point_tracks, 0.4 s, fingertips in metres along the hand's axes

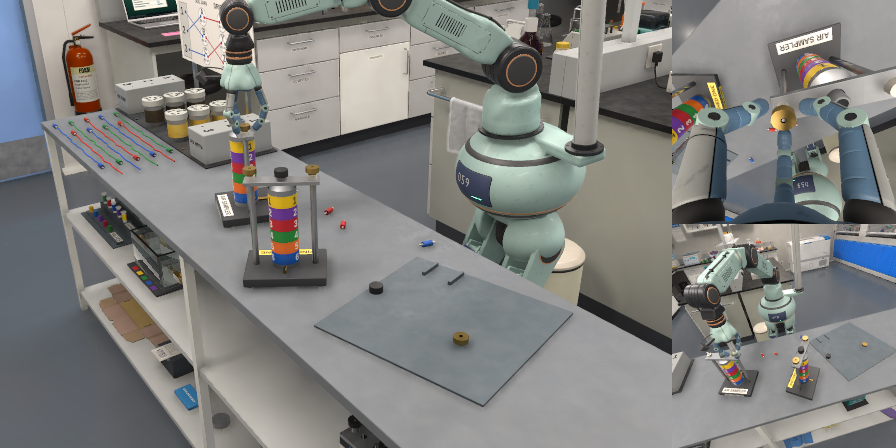R -219 -236 1695, 1 90 44, 48 -39 79, 39, tips 0 -28 147, 24 14 147, -23 14 147. Base. Camera 783, -2 -90 -44
0: (239.4, 73.6, 1.642)
1: (235.6, 127.1, 1.672)
2: (250.1, 120.1, 1.718)
3 thumb: (0.000, -0.028, 0.147)
4 index: (0.024, 0.014, 0.147)
5 middle: (-0.023, 0.014, 0.147)
base: (0.000, 0.000, 0.000)

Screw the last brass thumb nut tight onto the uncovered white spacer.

0: (241.5, 65.6, 1.628)
1: (237.8, 119.8, 1.657)
2: (252.0, 112.8, 1.705)
5 middle: (-0.024, 0.015, 0.147)
